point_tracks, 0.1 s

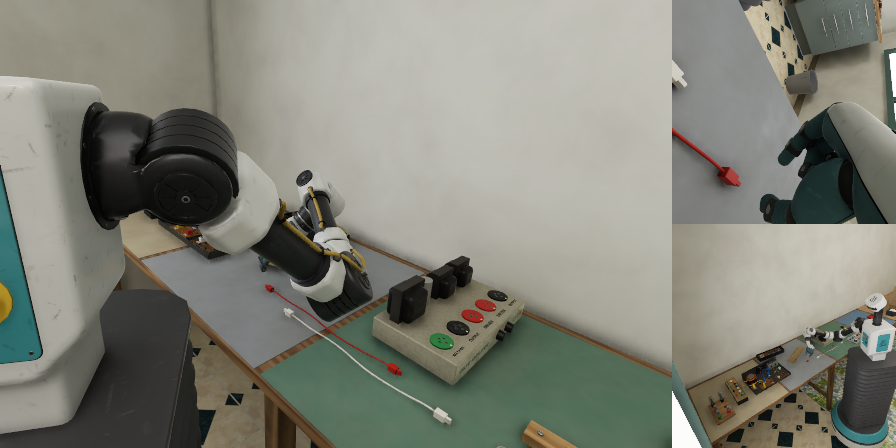R -164 106 952, -40 66 63, -71 21 -67, 18, tips 15 24 124, 15 70 125, 7 44 74, -10 40 66, -21 39 59. Base. Camera 522, 5 -93 -35
0: (285.9, 234.2, 0.876)
1: (277.1, 262.2, 0.965)
2: (265.1, 266.5, 0.939)
3: (0.015, 0.024, 0.124)
4: (0.015, 0.070, 0.125)
5: (0.007, 0.044, 0.074)
6: (-0.010, 0.040, 0.066)
7: (-0.021, 0.039, 0.059)
base: (0.000, 0.000, 0.000)

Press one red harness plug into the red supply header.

0: (288.6, 243.5, 0.876)
1: (275.9, 267.1, 0.967)
2: (265.8, 270.8, 0.945)
3: (0.015, 0.028, 0.123)
4: (0.015, 0.066, 0.125)
5: (0.007, 0.043, 0.074)
6: (-0.010, 0.040, 0.065)
7: (-0.022, 0.039, 0.059)
